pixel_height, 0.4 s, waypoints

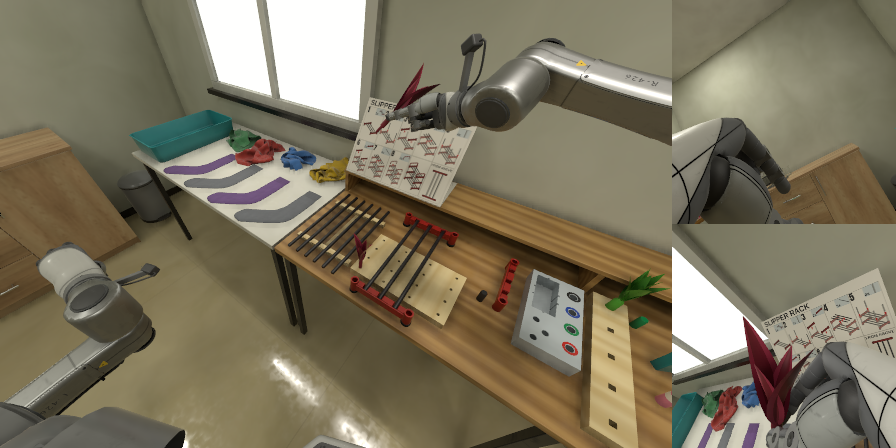R 131 214 578, -85 37 38, 49 29 82, 0, tips 17 41 134, 18 62 135, 7 48 68, -11 47 60. L -554 451 350, -55 68 48, 63 72 -30, 14, tips 15 -29 134, 17 -72 135, 7 -47 80, -11 -44 71. Base. Camera 712, 0 69 73, 100 0 0

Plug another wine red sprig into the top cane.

R397097541500506506501t501509497i501490497m500500500r500500500 L086262261500500500499t500500500i500500500m500500500r500501500 B500500500
